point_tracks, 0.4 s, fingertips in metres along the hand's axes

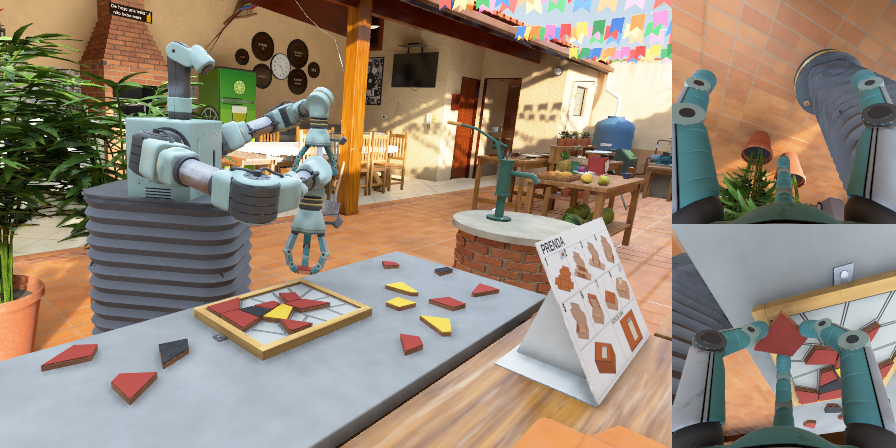R -80 109 1202, -10 99 13, 5 14 -99, 39, tips 0 -27 146, 24 13 147, -24 13 147. L -67 -177 1608, -6 97 22, 19 23 -95, 142, tips 0 82 147, 71 -41 147, -71 -41 147. Base. Camera 454, 6 -97 -23
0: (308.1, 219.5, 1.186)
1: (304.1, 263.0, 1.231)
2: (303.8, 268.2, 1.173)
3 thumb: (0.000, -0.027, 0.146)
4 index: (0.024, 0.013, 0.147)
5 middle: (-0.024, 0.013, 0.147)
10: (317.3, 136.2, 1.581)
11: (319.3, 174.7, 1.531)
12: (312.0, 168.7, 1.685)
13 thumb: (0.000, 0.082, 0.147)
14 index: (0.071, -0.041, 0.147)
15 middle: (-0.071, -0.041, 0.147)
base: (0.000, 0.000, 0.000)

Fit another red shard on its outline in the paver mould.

0: (293.0, 223.4, 1.148)
1: (294.6, 270.9, 1.174)
2: (280.6, 271.7, 1.143)
3 thumb: (0.000, -0.022, 0.144)
4 index: (0.016, 0.009, 0.143)
5 middle: (-0.016, 0.009, 0.143)
10: (317.3, 136.1, 1.581)
11: (319.3, 174.6, 1.530)
12: (312.0, 168.6, 1.685)
